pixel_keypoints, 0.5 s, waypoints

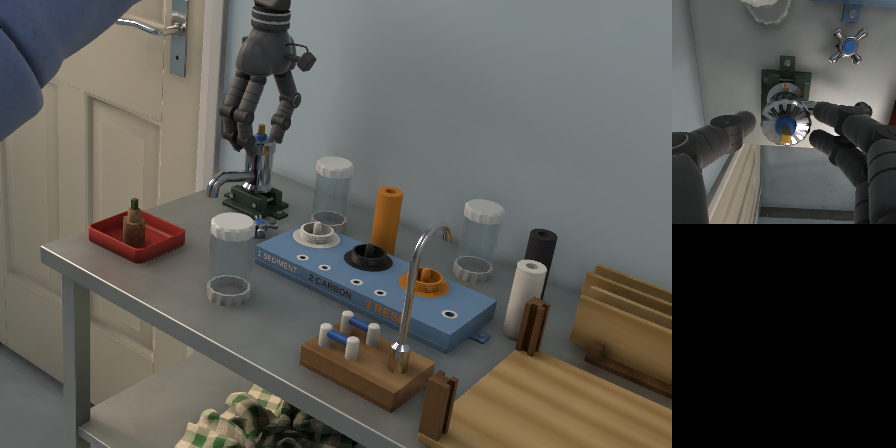R -121 -142 1444, -11 90 42, -59 28 -76, 55, tips 0 -39 176, 15 38 178, -15 38 178. Camera 1425, 11 -90 -42

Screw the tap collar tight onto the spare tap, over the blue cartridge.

R430259500415355502433380498t500499500i500500500m500501500
